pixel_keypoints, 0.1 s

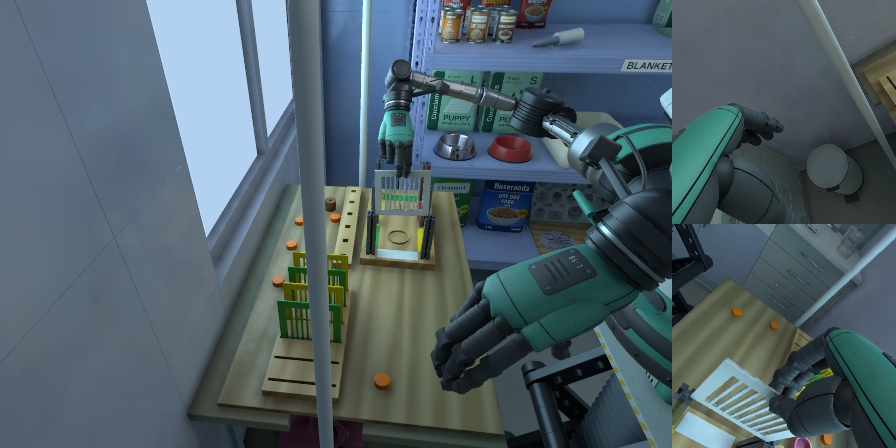R 156 -123 958, 5 86 52, -12 52 -85, 0, tips 15 40 123, 23 52 125, 6 52 125, -10 43 56, -22 42 51. L 161 125 397, 1 81 59, 100 -5 4, 96, tips 15 12 123, 21 -106 124, 4 -106 125, -13 -107 122, -28 -104 102. Base. Camera 754, -1 -81 -59

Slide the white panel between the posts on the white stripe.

R567348504t508550462i494473483m497470477r500500500l501500500 L697551500 B500500500
